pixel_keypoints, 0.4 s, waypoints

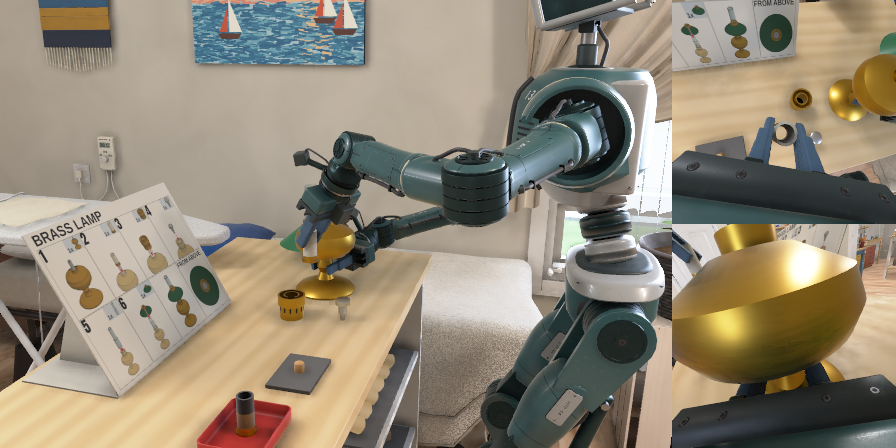R -29 98 1517, -68 36 -63, -72 -19 67, 38. L -50 26 1236, -40 72 56, 65 -21 73, 25. Base. Camera 566, 0 -96 -27

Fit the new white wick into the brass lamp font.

R521532500494565502479559498 L502365592489431588474435597 B500500500
